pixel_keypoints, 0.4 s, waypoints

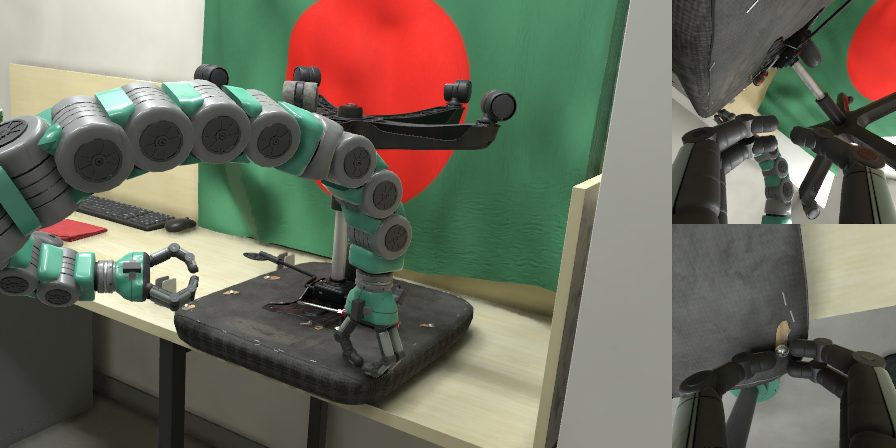R 49 243 1200, -8 97 24, 76 21 -62, 10, tips 0 -16 128, 12 13 130, -12 10 129. L -253 95 1336, 97 1 23, -11 -86 50, 11, tips 0 15 130, 12 -13 131, -12 -14 131. Camera 591, 7 -97 -25

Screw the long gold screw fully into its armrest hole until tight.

R539616500521718488542717511t500501501i500501500m500505502 L295577500362567499363585501t500500500i500500500m500500500
